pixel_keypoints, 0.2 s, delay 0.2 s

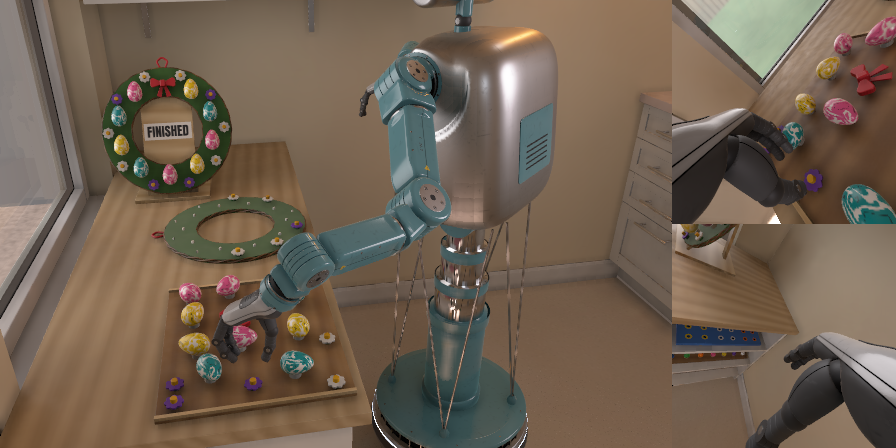R 130 -341 1850, 1 90 44, -77 -28 58, 96, tips 15 -12 123, 21 106 124, 4 106 125. L -147 220 997, 0 89 45, 99 5 -10, 38, tips 15 -20 124, 23 -73 125, 6 -74 125. Base. Camera 719, -1 -90 -44

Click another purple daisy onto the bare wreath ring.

R541281500 L408607503429697502399694502t500499500i500500499m500501501
